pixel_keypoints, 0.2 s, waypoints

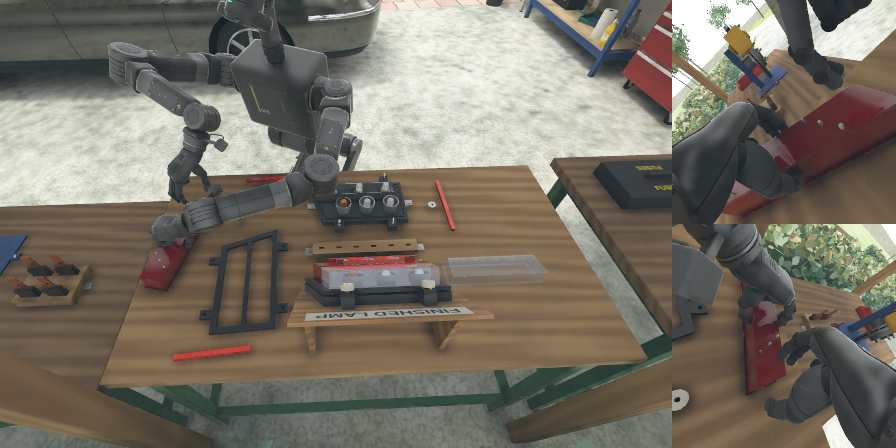R -411 -88 954, 0 64 77, -68 57 -47, 54, tips 15 12 124, 24 81 126, 6 81 125, -10 41 66, -21 39 60. L -451 47 919, -25 57 78, 95 30 8, 54, tips 15 -13 125, 24 -82 125, 6 -82 125, -10 -40 61, -21 -40 54. Base. Camera 783, -1 -63 -77

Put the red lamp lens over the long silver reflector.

R344406500371443502347465498t500500500i500500500m500500500r500500499l500500500 L339474510355517508334508509t500483497i499508499m500509498r500500498l500500498 B500500500
